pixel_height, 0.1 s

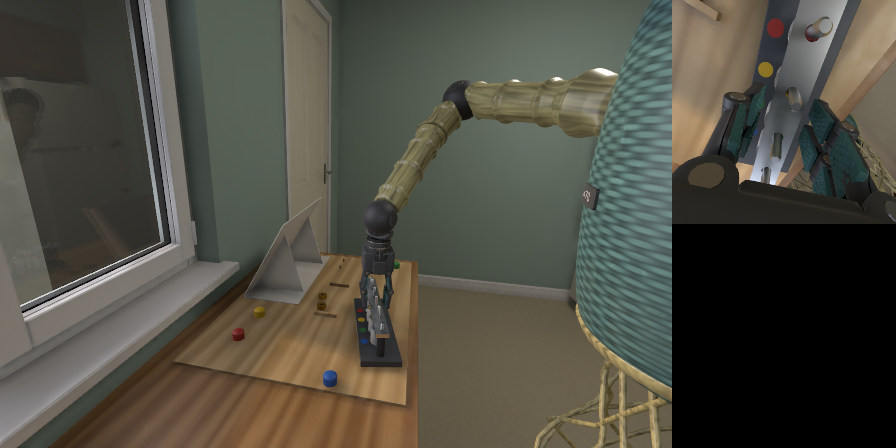R 113 452 812, 0 100 0, 100 0 0, 47. Base. Camera 563, 0 28 96, 100 -1 0

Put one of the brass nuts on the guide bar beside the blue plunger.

R375297113500500500501 B500500500
